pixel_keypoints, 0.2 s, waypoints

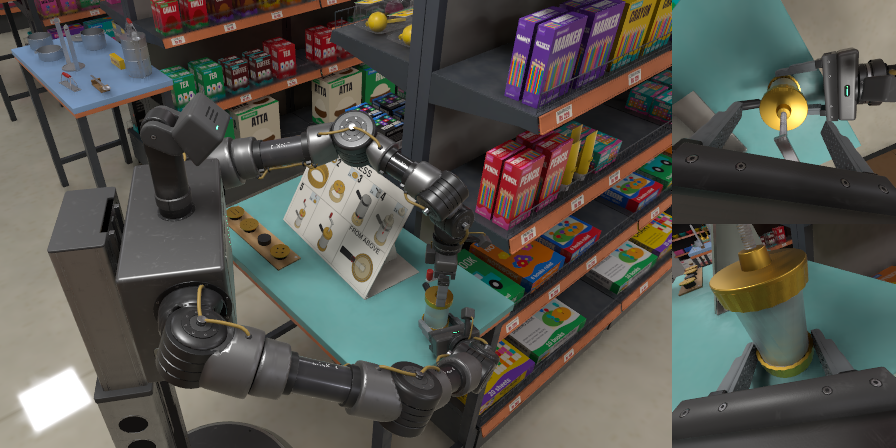R 252 245 1457, -28 -29 92, 96 -18 23, 67. L 250 147 1388, 0 79 62, -15 61 -78, 100. Base. Camera 1929, 0 -79 -62

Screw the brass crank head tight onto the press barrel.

R621679501585649502612640500 L609537505613620505593570503 B500500500
